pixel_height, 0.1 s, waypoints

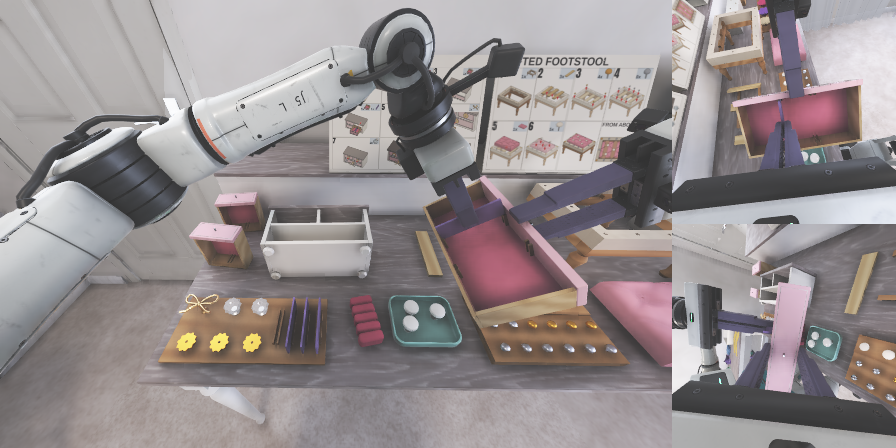R 282 226 246, -81 58 0, 58 81 0, 49. L 211 232 278, 59 80 0, -3 2 -100, 4. Base. Head 0 42. Camera 489, 0 67 74, 100 0 0

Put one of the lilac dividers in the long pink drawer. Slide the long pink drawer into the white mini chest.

R525224265500501500490 L466215256499499502502 B500500500 E499499
